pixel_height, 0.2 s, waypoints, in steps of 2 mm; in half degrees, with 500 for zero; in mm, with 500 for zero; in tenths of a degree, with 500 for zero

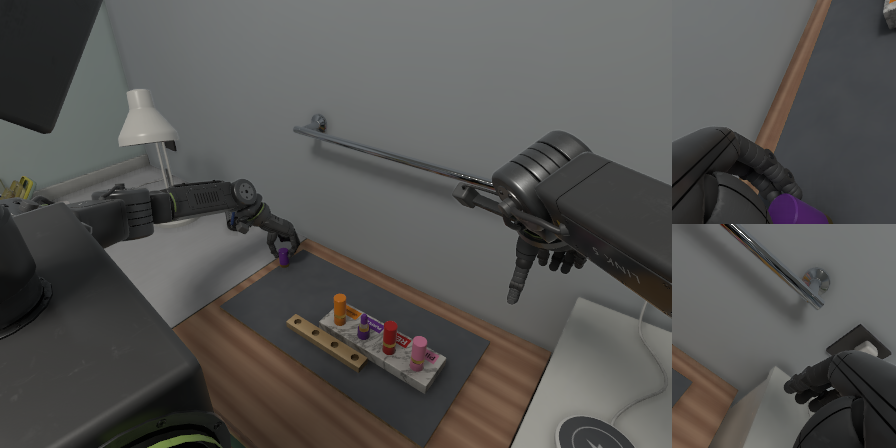R 246 345 410, 0 100 0, 72 0 70, 81, tips 13 -10 103, 18 89 104, 3 90 105, -11 90 102, -24 88 86. L -145 650 880, 0 100 0, -99 0 -16, 21, tips 13 -21 104, 20 -54 105, 5 -55 105, -9 -33 55, -18 -33 50. Base. Camera 1478, -1 54 84, 100 1 0

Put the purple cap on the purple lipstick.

R530277567 L283251416500500500484t501488497i500503499m500505498r500500497l500500498 B500500500
